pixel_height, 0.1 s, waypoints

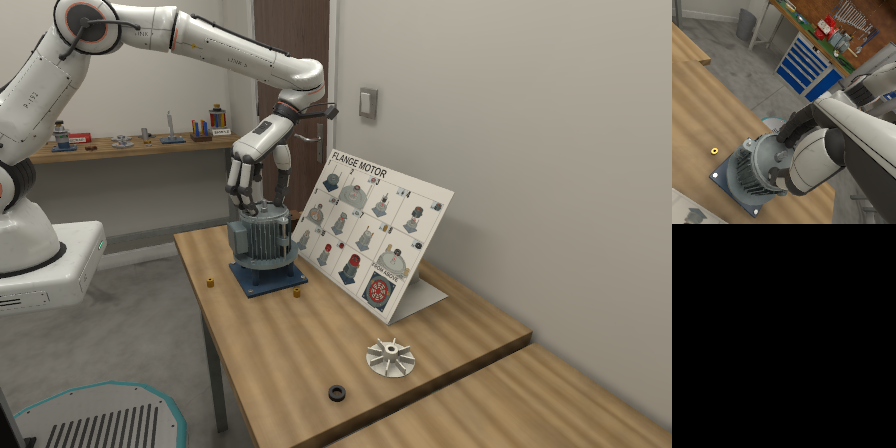R -153 320 822, 1 100 0, -75 0 -66, 49, tips 21 31 177, 34 102 178, 9 102 178, -14 57 94, -30 55 85. Base. Camera 512, 1 41 91, 100 -3 0

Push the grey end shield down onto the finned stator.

R264199199500499500508t500495500i500503500m500505500r500500500l501500500 B500500500
